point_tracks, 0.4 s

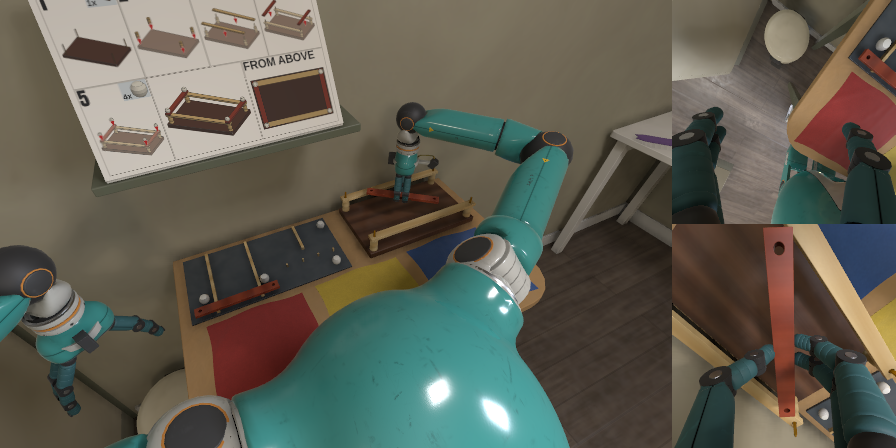R 189 -86 974, 4 72 69, -23 68 -69, 17, tips 0 -17 145, 12 17 146, -12 17 147. L -360 228 551, 3 72 70, 60 -57 56, 126, tips 0 75 145, 12 -74 147, -12 -74 147. Base. Camera 719, -3 -72 -69
0: (405.1, 157.6, 0.891)
1: (401.2, 189.2, 0.987)
2: (400.0, 197.1, 0.961)
3: (0.000, -0.017, 0.145)
4: (0.012, 0.017, 0.146)
5: (-0.012, 0.017, 0.147)
10: (72.2, 325.8, 0.467)
11: (154.7, 329.2, 0.591)
12: (67.8, 401.6, 0.510)
13: (0.000, 0.075, 0.145)
14: (0.012, -0.074, 0.147)
15: (-0.012, -0.074, 0.147)
base: (0.000, 0.000, 0.000)

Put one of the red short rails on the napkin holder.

0: (418.1, 152.2, 0.899)
1: (414.1, 185.8, 0.989)
2: (411.6, 190.0, 0.975)
3: (0.000, -0.002, 0.138)
4: (0.012, 0.005, 0.142)
5: (-0.012, 0.004, 0.142)
10: (72.2, 325.7, 0.467)
11: (154.7, 329.2, 0.591)
12: (67.8, 401.6, 0.510)
